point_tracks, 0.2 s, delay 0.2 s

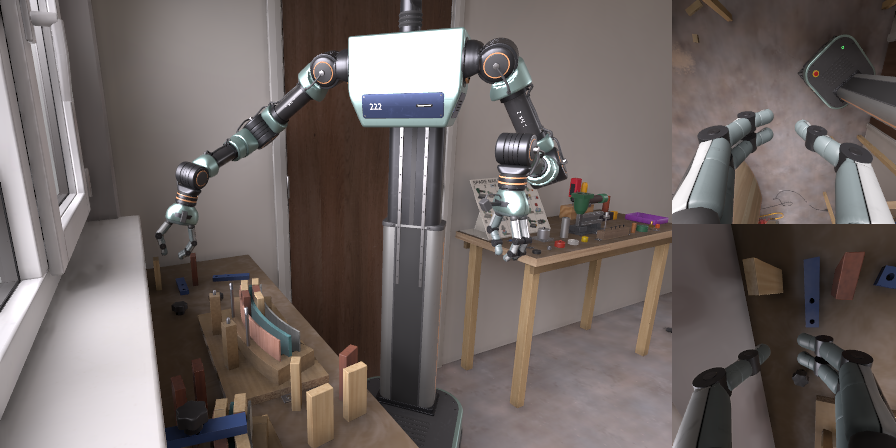R -481 82 1238, -28 95 11, 87 20 45, 30, tips 0 -24 146, 12 23 147, -12 23 147. L 391 64 966, 0 97 25, -33 -24 91, 23, tips 0 21 145, 12 -19 146, -12 -19 146. Base. Camera 1320, -1 -97 -25
0: (182.2, 212.0, 1.225)
1: (163.8, 249.3, 1.227)
2: (181.3, 252.2, 1.249)
3: (0.000, -0.024, 0.146)
4: (0.012, 0.023, 0.147)
5: (-0.012, 0.023, 0.147)
10: (509.6, 199.6, 0.935)
11: (497.9, 247.9, 0.986)
12: (511.0, 253.5, 0.946)
13: (0.000, 0.021, 0.145)
14: (0.012, -0.019, 0.146)
15: (-0.012, -0.019, 0.146)
base: (0.000, 0.000, 0.000)

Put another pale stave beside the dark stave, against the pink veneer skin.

0: (171.7, 211.0, 1.284)
1: (151.5, 245.6, 1.282)
2: (168.3, 249.3, 1.305)
10: (509.5, 199.6, 0.936)
11: (497.7, 247.8, 0.986)
12: (511.0, 253.4, 0.946)
13: (0.000, 0.022, 0.145)
